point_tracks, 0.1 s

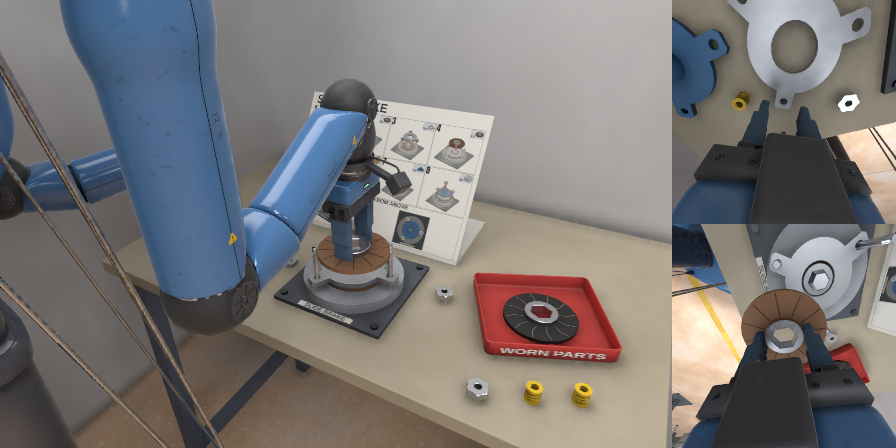R 29 29 782, 5 86 52, 53 -46 71, 54. L -227 40 982, 4 85 52, 47 44 -76, 41. Base. Camera 586, -4 -85 -52
0: (350.3, 173.6, 0.720)
1: (341.0, 252.6, 0.756)
2: (363.8, 230.4, 0.808)
10: (212.5, 190.3, 0.919)
11: (227.5, 250.2, 0.959)
12: (218.6, 236.0, 1.005)
base: (0.000, 0.000, 0.000)

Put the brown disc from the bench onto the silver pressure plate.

0: (346.8, 160.5, 0.759)
1: (339.3, 234.6, 0.799)
2: (358.4, 217.1, 0.844)
10: (212.5, 190.3, 0.920)
11: (227.5, 250.1, 0.959)
12: (218.6, 236.0, 1.005)
